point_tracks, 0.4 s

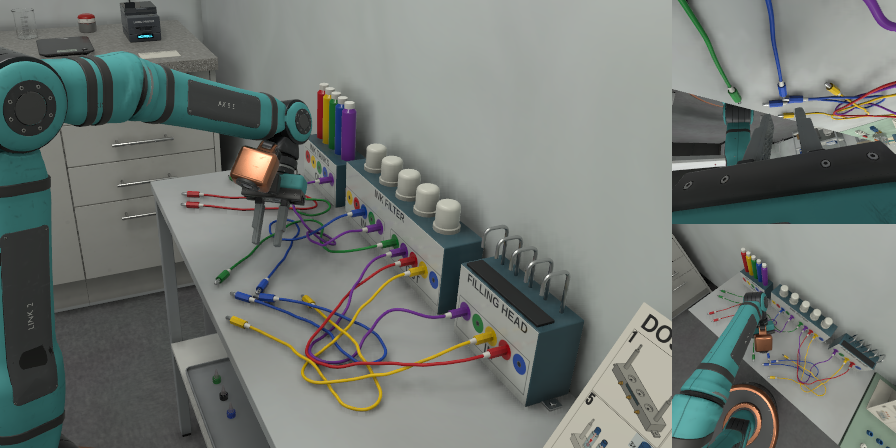R -126 27 1295, -13 97 -19, 98 10 -16, 29. Camera 710, 2 -89 -46
0: (275.8, 174.8, 1.317)
1: (253.0, 236.5, 1.298)
2: (279.1, 239.4, 1.291)

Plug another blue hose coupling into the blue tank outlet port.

0: (281.5, 174.4, 1.313)
1: (256.2, 235.5, 1.302)
2: (281.5, 239.6, 1.290)
